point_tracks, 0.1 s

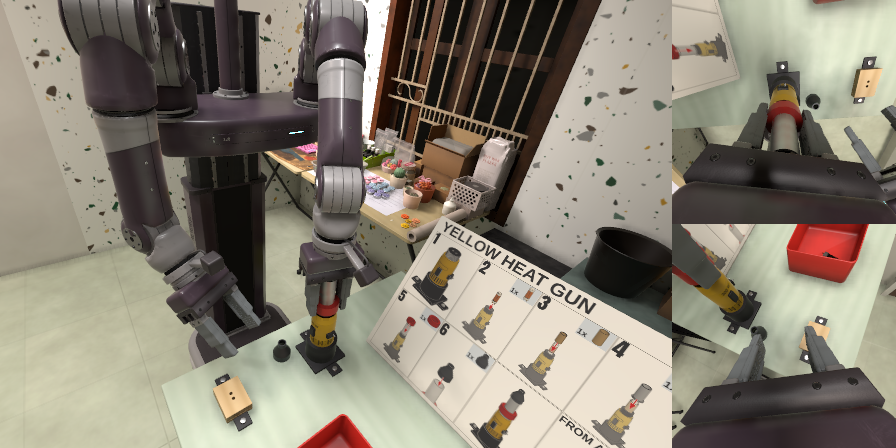R -162 186 559, 55 81 20, -36 45 -82, 57. L -17 140 590, -10 85 52, -92 12 -37, 45. Base. Camera 1363, 10 -85 -52
0: (193.4, 278.6, 0.534)
1: (251.9, 318.0, 0.590)
2: (224.6, 351.2, 0.527)
10: (331.7, 247.3, 0.527)
11: (307.9, 305.5, 0.578)
12: (341.9, 298.1, 0.602)
base: (0.000, 0.000, 0.000)

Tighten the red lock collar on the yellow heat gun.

0: (193.5, 278.5, 0.534)
1: (251.9, 317.9, 0.590)
2: (224.7, 351.1, 0.527)
10: (331.7, 247.5, 0.526)
11: (310.7, 304.8, 0.580)
12: (339.5, 298.5, 0.600)
